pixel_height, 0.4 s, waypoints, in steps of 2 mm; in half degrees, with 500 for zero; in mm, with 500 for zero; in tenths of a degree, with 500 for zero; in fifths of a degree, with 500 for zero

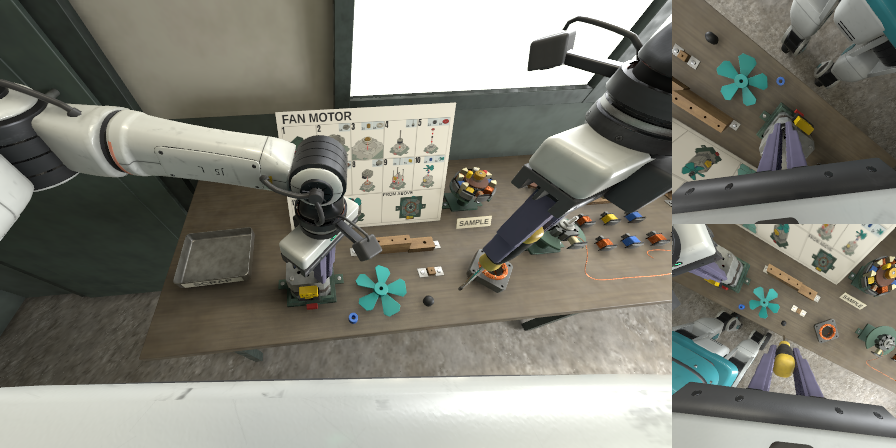R 224 270 163, 0 100 0, 90 0 43, 29. L -25 442 202, -3 100 -2, -61 -3 -79, 8. Base. Head -1 54. Camera 1353, 0 81 59, 100 0 0

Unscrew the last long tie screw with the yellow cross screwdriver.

R506244541500500500472 L322272455499500500516 B500500500
